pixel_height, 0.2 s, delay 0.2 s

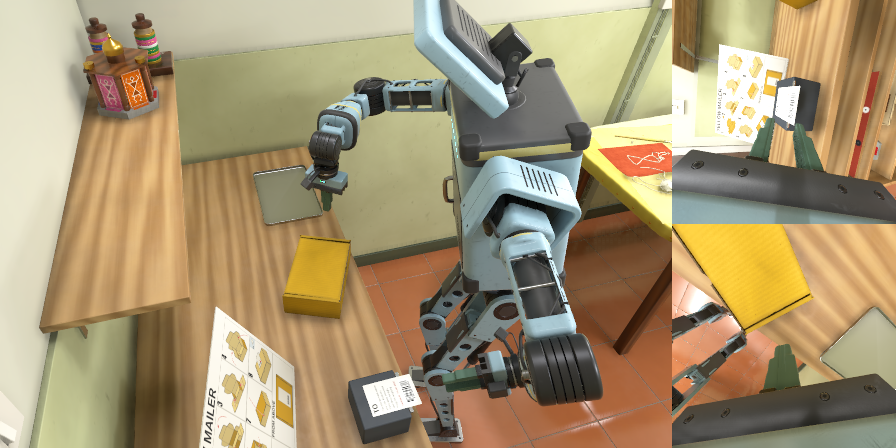R -28 923 1089, 0 100 -1, -92 0 40, 0. L 245 972 552, -94 34 0, 34 94 1, 27. Base. Camera 1095, 0 67 74, 100 0 0

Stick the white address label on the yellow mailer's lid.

R326205172 L433390088500500509500
